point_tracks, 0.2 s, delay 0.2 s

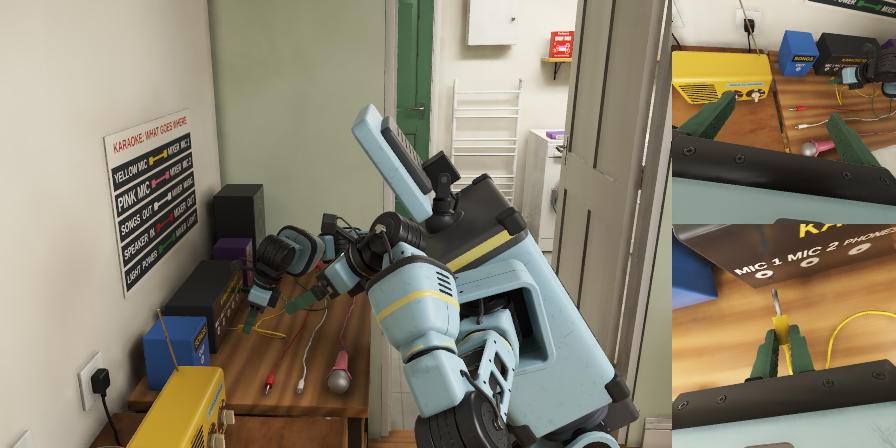R -216 253 1452, -36 89 29, 7 -28 96, 15. L -48 118 1032, -70 46 55, 42 -36 83, 110. Base. Camera 725, -1 -96 -29
0: (263.4, 283.7, 1.417)
1: (246.2, 328.4, 1.435)
2: (249.2, 322.0, 1.468)
10: (356.5, 261.2, 0.966)
11: (323.8, 273.9, 1.086)
12: (289.6, 307.6, 0.978)
base: (0.000, 0.000, 0.000)

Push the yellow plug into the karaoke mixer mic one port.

0: (257.6, 286.4, 1.413)
1: (240.9, 329.8, 1.438)
2: (242.7, 326.1, 1.457)
10: (356.5, 261.1, 0.966)
11: (323.9, 273.8, 1.087)
12: (289.7, 307.5, 0.979)
